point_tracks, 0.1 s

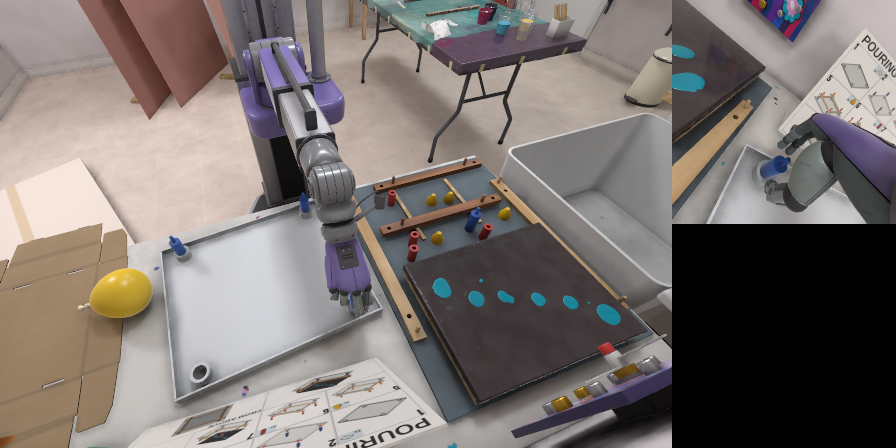R 40 140 626, 3 65 76, 24 73 -63, 46, tips 15 17 122, 24 78 123, 7 78 123, -9 32 78, -18 32 70. Base. Camera 639, -3 -64 -76
0: (356.2, 259.8, 0.534)
1: (350.5, 279.5, 0.647)
2: (359.9, 308.8, 0.605)
3: (0.015, 0.017, 0.122)
4: (0.024, 0.078, 0.123)
5: (0.007, 0.078, 0.123)
6: (-0.009, 0.032, 0.078)
7: (-0.018, 0.032, 0.070)
base: (0.000, 0.000, 0.000)

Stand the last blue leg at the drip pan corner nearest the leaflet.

0: (364.7, 248.4, 0.524)
1: (357.9, 270.2, 0.636)
2: (366.8, 299.7, 0.594)
3: (0.014, 0.017, 0.122)
6: (-0.009, 0.031, 0.077)
